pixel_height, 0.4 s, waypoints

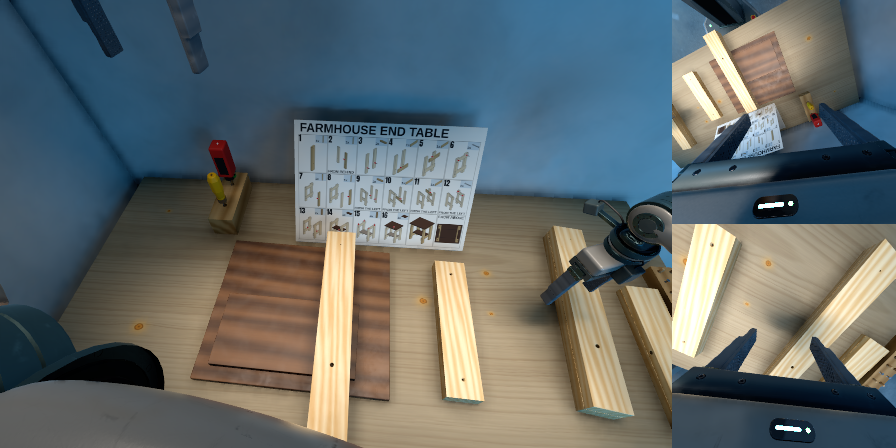R 509 660 313, 0 100 0, 96 0 27, 100. L -244 212 446, 0 100 0, -95 0 32, 128. Base. Head 19 53. Camera 802, 0 80 60, 100 0 0

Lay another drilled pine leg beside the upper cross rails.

R604290129500556499500 L152051590 B500500500
